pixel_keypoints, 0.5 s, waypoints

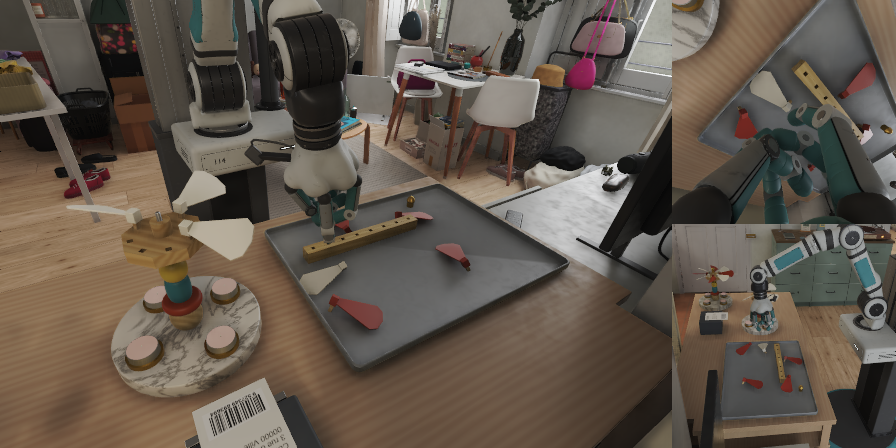R -12 1 555, 7 74 67, 93 -30 23, 25, tips 0 29 98, 20 -7 147, 5 -15 115, -4 -17 114, -19 -6 147. Base. Camera 431, 3 -83 -56

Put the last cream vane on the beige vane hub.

R501459592496547584521528590t500499502i500500500m483498480r517499482l499500500 B500500500
